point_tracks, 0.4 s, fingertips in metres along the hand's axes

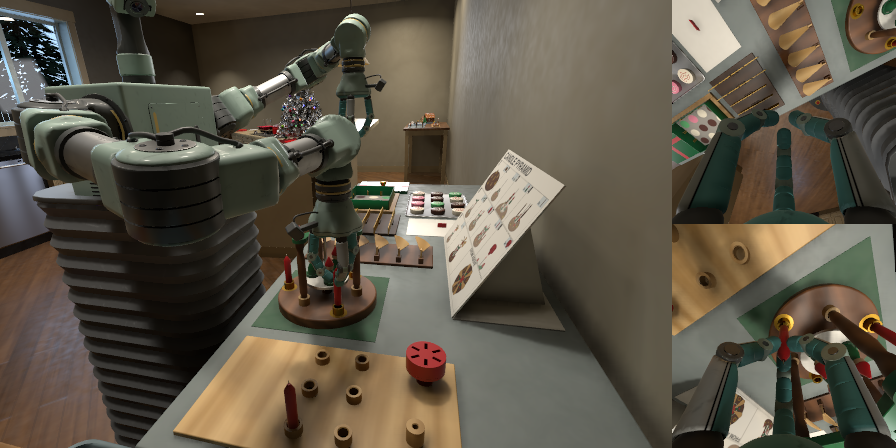R 2 96 637, 4 94 33, -27 -31 91, 8, tips 0 -13 145, 11 6 145, -10 5 146. L 51 -249 944, 4 94 33, -25 33 -91, 14, tips 0 15 147, 13 -8 147, -13 -8 147. Base. Camera 401, -4 -94 -33
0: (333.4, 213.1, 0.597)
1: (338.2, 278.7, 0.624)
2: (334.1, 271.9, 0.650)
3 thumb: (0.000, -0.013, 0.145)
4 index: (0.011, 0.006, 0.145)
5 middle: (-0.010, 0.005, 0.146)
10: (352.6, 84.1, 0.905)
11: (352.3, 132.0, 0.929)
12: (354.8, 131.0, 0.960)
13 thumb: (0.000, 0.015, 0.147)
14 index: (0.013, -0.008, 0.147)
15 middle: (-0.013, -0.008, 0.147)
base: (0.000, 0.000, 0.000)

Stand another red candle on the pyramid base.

0: (333.9, 219.6, 0.601)
1: (338.1, 283.5, 0.632)
2: (335.1, 278.5, 0.650)
3 thumb: (0.000, 0.001, 0.138)
4 index: (-0.005, -0.005, 0.134)
5 middle: (0.009, -0.004, 0.134)
14 index: (0.013, -0.008, 0.146)
15 middle: (-0.013, -0.008, 0.146)
